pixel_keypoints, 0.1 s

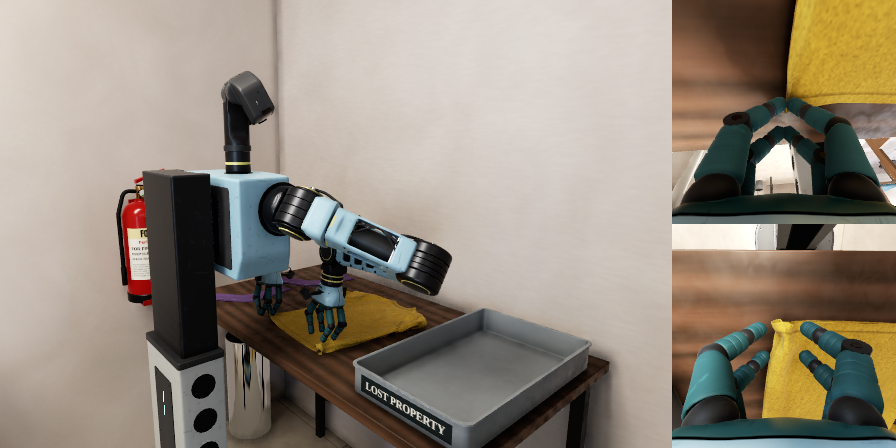R -34 285 1207, -16 97 16, -63 -22 74, 34, tips 18 -25 131, 19 25 131, -19 25 131, -19 -25 131. L -216 267 1420, -10 100 -3, 65 4 -76, 0, tips 18 10 131, 19 -5 132, -19 -5 131, -19 5 131. Base. Camera 562, 0 -98 -18

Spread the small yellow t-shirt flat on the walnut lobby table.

R493592500491661503481651498i500500500m500501500r500499500 L434569500t500483492i500526484m500523486r500477486 B500500500
